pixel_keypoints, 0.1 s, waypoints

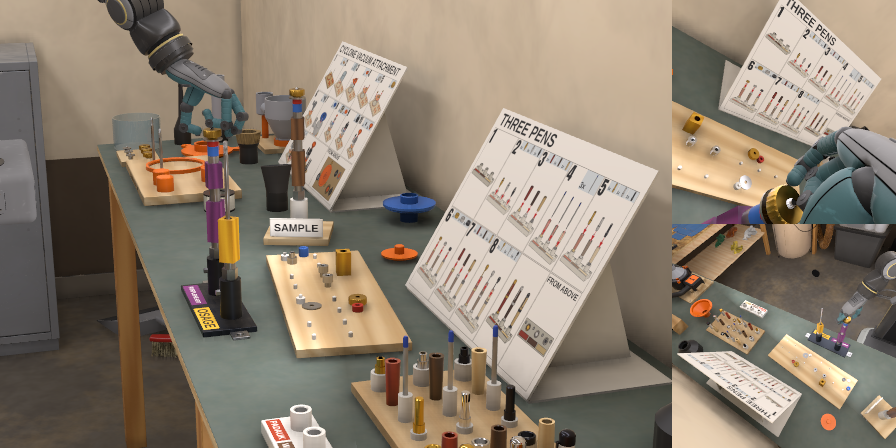R -174 -121 1581, 0 96 28, 95 9 -31, 22, tips 14 15 90, 13 64 91, 5 36 62. Base. Camera 1339, -1 -96 -28

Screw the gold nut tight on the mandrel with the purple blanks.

R370244497360370496386371499t500500500i500500500m500501500 B500500500
